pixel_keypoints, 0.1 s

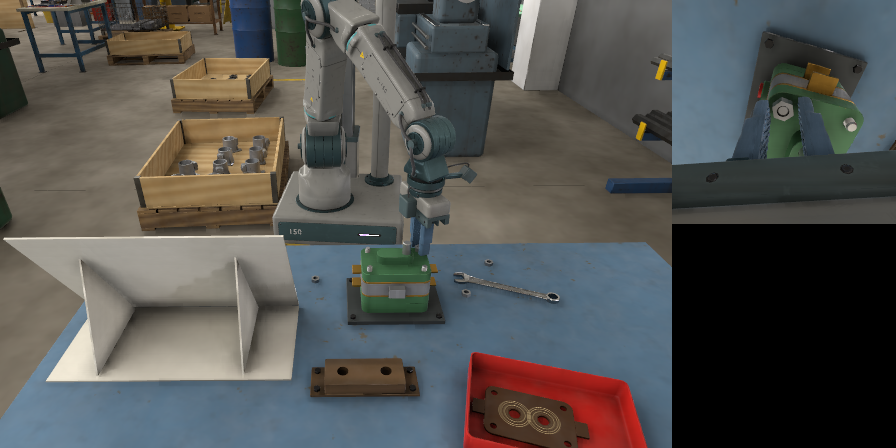R 168 41 940, 1 86 51, 35 47 -81, 24. Base. Camera 635, -1 -86 -51

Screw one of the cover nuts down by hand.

R587449501573524495592535507 B500500500
